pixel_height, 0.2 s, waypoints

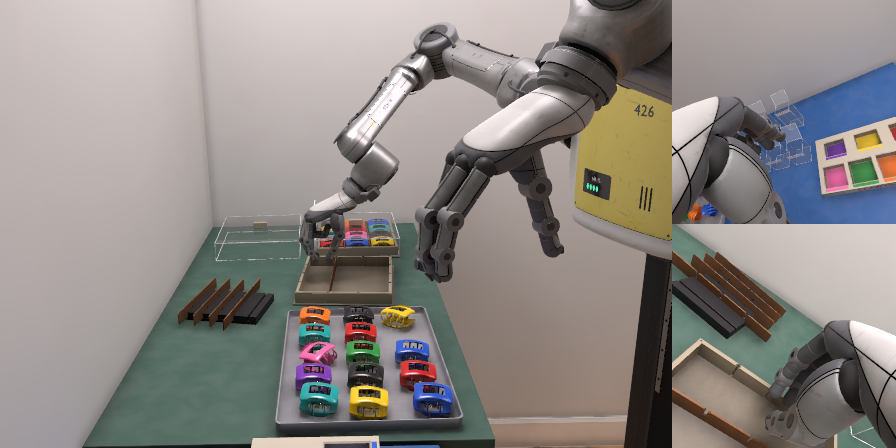R -41 496 1392, -7 100 -1, -100 -7 7, 13, tips 16 36 134, 25 65 135, 7 65 135, -11 44 71. L 134 200 566, 0 100 0, 94 0 35, 104, tips 9 10 133, 25 -112 135, 7 -113 135, -11 -113 131. Base. Camera 566, -1 29 96, 100 2 0

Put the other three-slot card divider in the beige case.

R300259069500505500500t500500500i500500500m500500500r500500500 L489249365 B500500500
